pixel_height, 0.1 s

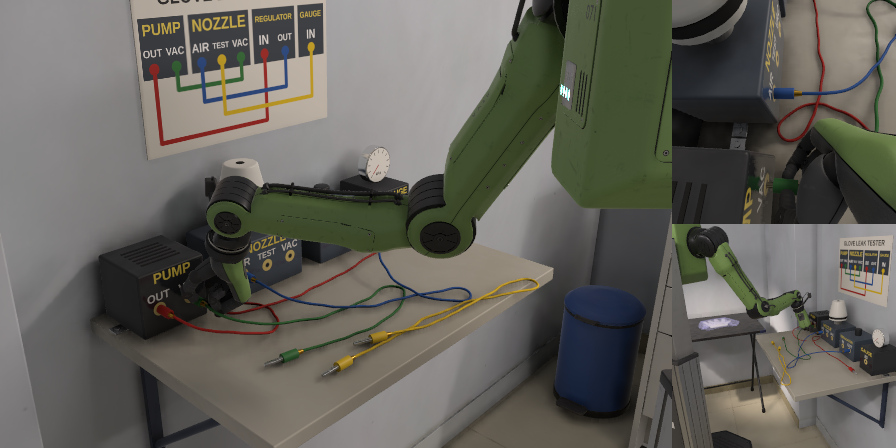R -229 532 986, -75 66 7, 62 66 43, 2, tips 14 35 106, 18 58 109, 7 45 63, -10 43 56. Base. Camera 570, 0 37 93, 100 1 0

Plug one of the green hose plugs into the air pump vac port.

R187301039500500499498t506522486i505478484m500499501r500500499 B500500500
